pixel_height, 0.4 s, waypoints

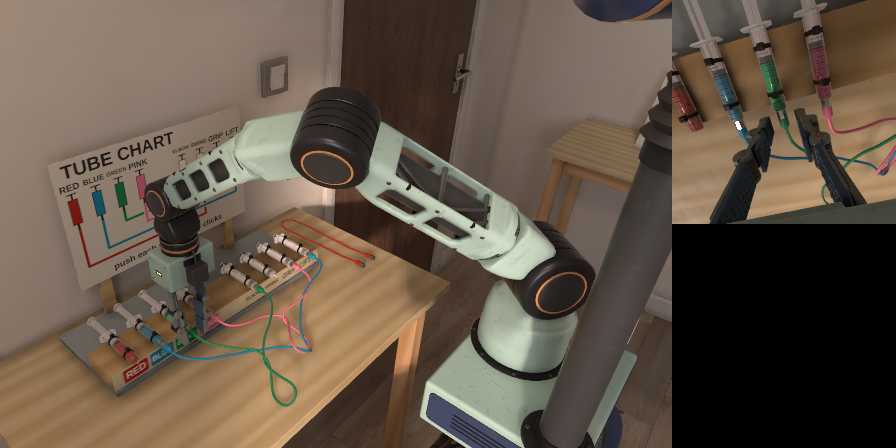R -241 704 736, 0 100 -1, 64 0 77, 32. Base. Camera 781, 2 53 85, 100 -4 0

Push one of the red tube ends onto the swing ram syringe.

R196310110500489499500
